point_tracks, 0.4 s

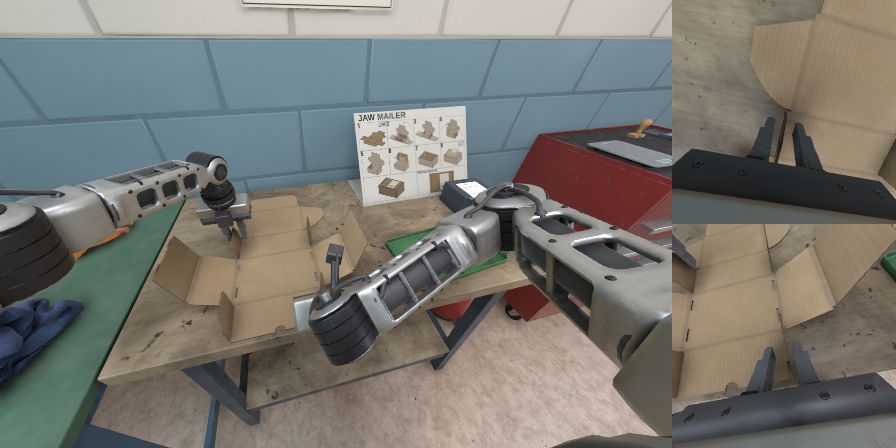R -26 149 457, -16 16 97, 97 -16 18, 26. L -270 29 611, -3 68 73, 97 -16 19, 26. Base. Head -13 39. Camera 446, 0 -77 -63
0: (330.5, 308.5, 0.340)
1: (311.2, 298.5, 0.453)
2: (333.3, 293.5, 0.461)
10: (221.1, 200.5, 0.523)
11: (245.0, 232.3, 0.615)
12: (227.2, 235.1, 0.606)
base: (0.000, 0.000, 0.000)
head: (-0.235, 0.688)

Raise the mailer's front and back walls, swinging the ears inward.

0: (331.1, 308.1, 0.341)
1: (313.6, 297.8, 0.454)
2: (331.8, 293.7, 0.461)
10: (221.2, 200.7, 0.523)
11: (243.5, 232.7, 0.615)
12: (228.9, 234.9, 0.608)
head: (-0.233, 0.687)
